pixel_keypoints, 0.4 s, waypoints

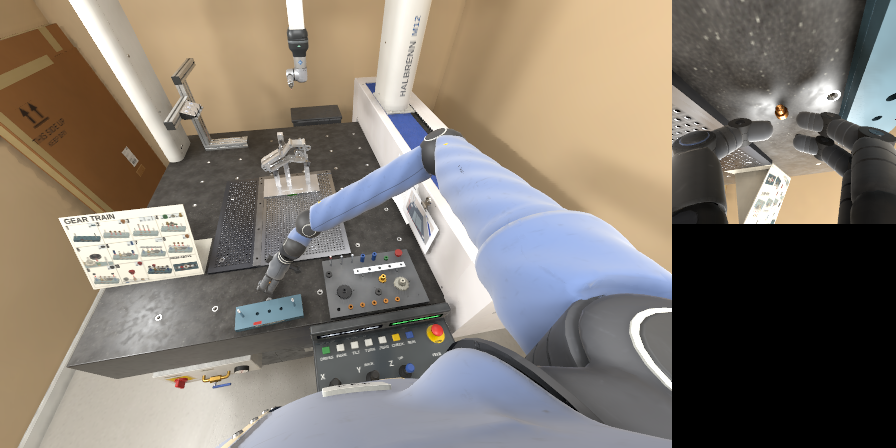R -278 225 938, -54 59 60, -8 67 -74, 25, tips 0 -24 159, 15 23 160, -15 22 160. Base. Camera 873, 0 -66 -75

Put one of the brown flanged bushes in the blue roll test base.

R423559480430574503426593498t500500500i500499500m500500500 B500500500
